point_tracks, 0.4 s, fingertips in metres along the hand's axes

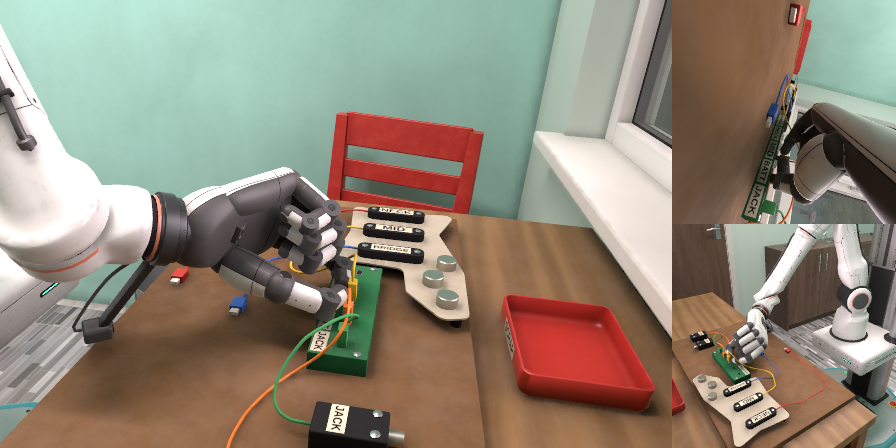R 17 71 580, 88 47 5, 20 -46 87, 0, tips 23 51 156, 27 79 158, 9 64 89, -15 62 79, -32 60 72. Base. Camera 1106, 6 -92 -40
0: (250.6, 237.2, 0.574)
1: (349.9, 295.6, 0.571)
2: (353.1, 285.0, 0.589)
3 thumb: (0.023, 0.051, 0.156)
4 index: (0.027, 0.079, 0.158)
5 middle: (0.009, 0.064, 0.089)
6 ring: (-0.015, 0.062, 0.079)
7 little: (-0.032, 0.060, 0.072)
base: (0.000, 0.000, 0.000)

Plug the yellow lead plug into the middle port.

0: (250.1, 240.3, 0.574)
1: (349.2, 298.8, 0.572)
2: (352.5, 288.0, 0.589)
3 thumb: (0.028, 0.080, 0.138)
4 index: (0.032, 0.052, 0.139)
6 ring: (-0.015, 0.061, 0.079)
7 little: (-0.031, 0.060, 0.072)
